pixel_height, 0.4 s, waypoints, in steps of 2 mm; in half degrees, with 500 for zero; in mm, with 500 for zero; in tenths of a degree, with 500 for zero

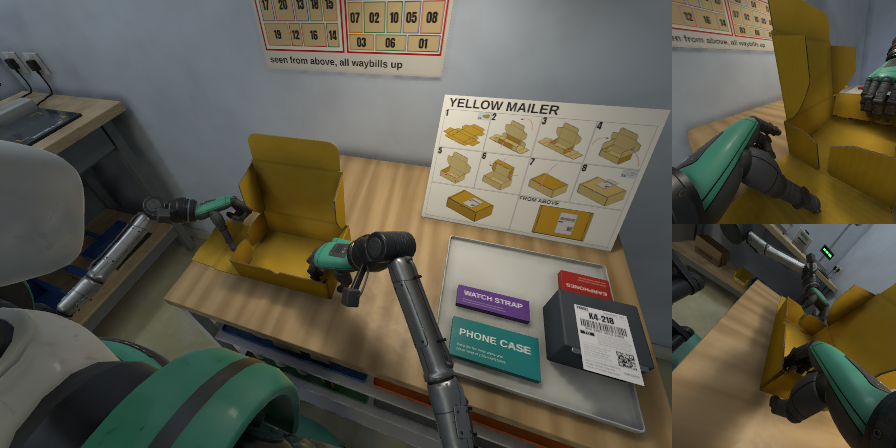R -66 577 360, -11 99 6, -86 -13 50, 41, tips 15 21 124, 22 74 126, 4 79 125, -12 85 121, -28 86 109. L -285 583 543, 63 74 -23, -69 39 -61, 76, tips 31 16 121, 15 -106 124, 6 -44 74, -10 -40 66, -21 -39 59. Base. Camera 1392, -7 73 68, 100 9 0

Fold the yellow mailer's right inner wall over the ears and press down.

R331276405504483509469t502520496i499485497m500492498r500496500l500500500 L249231397505502498513t460514487i500501500m500501500r500500500l500500499 B500500500
